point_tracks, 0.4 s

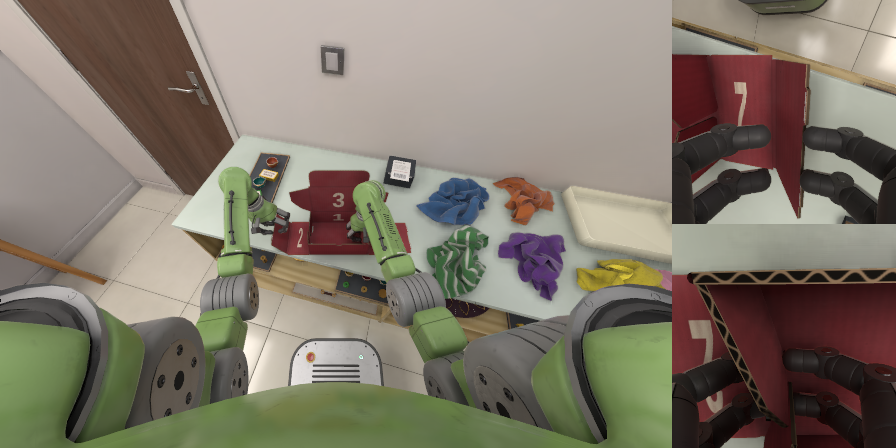R 96 49 865, 0 53 85, -100 1 -1, 0, tips 18 -10 130, 18 7 130, -18 9 130, -18 -8 131. L -210 18 813, 26 52 81, -97 13 22, 21, tips 18 20 129, 18 -17 129, -18 -17 129, -18 20 129. Base. Head 0 57. Camera 760, 0 -54 -84
0: (363.3, 218.7, 0.763)
1: (362.6, 235.6, 0.865)
2: (357.3, 235.7, 0.865)
3: (0.018, -0.010, 0.130)
4: (0.018, 0.007, 0.130)
5: (-0.018, 0.009, 0.130)
6: (-0.018, -0.008, 0.131)
10: (259.6, 209.0, 0.715)
11: (272.1, 228.7, 0.817)
12: (282.4, 227.2, 0.808)
13: (0.018, 0.020, 0.129)
14: (0.018, -0.017, 0.129)
15: (-0.018, -0.017, 0.129)
16: (-0.018, 0.020, 0.129)
base: (0.000, 0.000, 0.000)
head: (0.001, 1.001)

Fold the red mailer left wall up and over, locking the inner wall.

0: (362.7, 220.2, 0.770)
1: (362.0, 237.1, 0.871)
2: (356.8, 237.2, 0.871)
3: (0.018, -0.004, 0.126)
4: (0.018, -0.002, 0.125)
5: (-0.018, -0.002, 0.125)
6: (-0.018, 0.004, 0.124)
10: (263.0, 208.2, 0.714)
11: (282.9, 227.1, 0.810)
12: (291.1, 224.5, 0.795)
13: (0.018, 0.018, 0.129)
14: (0.018, -0.016, 0.129)
15: (-0.018, -0.016, 0.129)
16: (-0.018, 0.016, 0.129)
head: (0.000, 1.001)
